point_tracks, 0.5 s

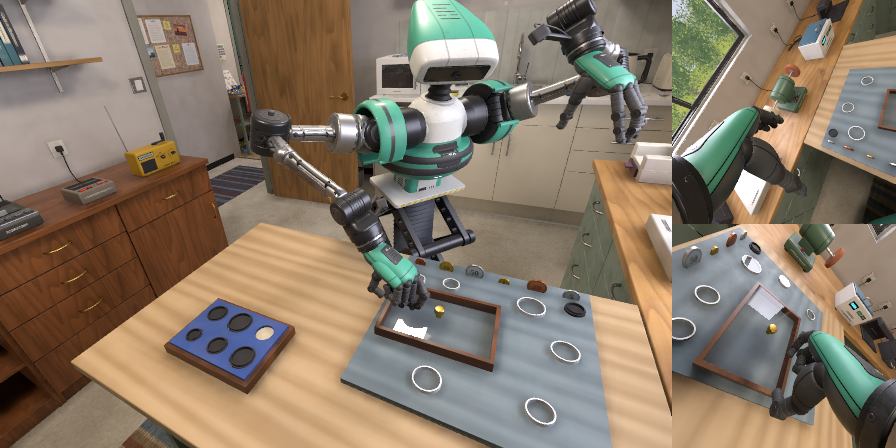R 123 162 688, -1 90 44, 84 24 -48, 35, tips 15 12 111, 15 81 112, 7 43 74, -10 40 66, -22 39 60. L 493 -183 649, 8 87 49, -40 -43 81, 96, tips 15 12 123, 21 -106 124, 4 -106 125, -13 -107 122, -28 -104 102. Base. Camera 564, -8 -87 -49
0: (400.5, 251.7, 0.635)
1: (382.8, 297.2, 0.701)
2: (407.8, 306.9, 0.675)
3: (0.015, 0.012, 0.111)
4: (0.015, 0.081, 0.112)
5: (0.007, 0.043, 0.074)
6: (-0.010, 0.040, 0.066)
7: (-0.022, 0.039, 0.060)
10: (609.9, 59.6, 0.590)
11: (561.4, 122.8, 0.697)
12: (622.5, 134.7, 0.602)
13: (0.015, 0.012, 0.123)
14: (0.021, -0.106, 0.124)
15: (0.004, -0.106, 0.125)
16: (-0.013, -0.107, 0.122)
17: (-0.028, -0.104, 0.102)
base: (0.000, 0.000, 0.000)

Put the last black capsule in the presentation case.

0: (461.3, 248.3, 0.633)
1: (438.7, 295.8, 0.696)
2: (467.0, 301.6, 0.678)
10: (609.9, 59.7, 0.590)
11: (561.4, 122.8, 0.696)
12: (622.5, 134.8, 0.602)
